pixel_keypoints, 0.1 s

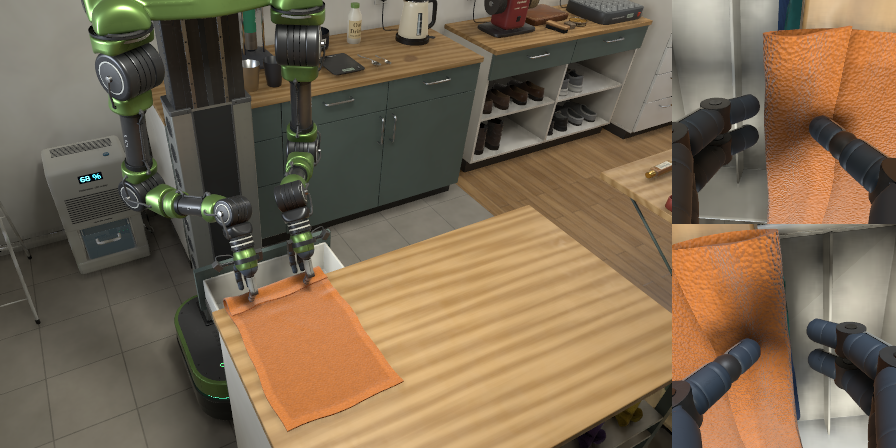R -239 180 1498, -4 77 64, -45 -58 68, 32, tips 0 -25 146, 12 24 147, -12 24 146. L -95 140 1556, -3 78 63, 45 57 -68, 34, tips 0 26 145, 12 -25 147, -12 -25 146. Base. Camera 1901, 2 -78 -62

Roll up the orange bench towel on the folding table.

R407545507414605502408585507t500500499i500502500m500500500 L463521507470580502460561506t500500500i500499500m500499500 B500500500
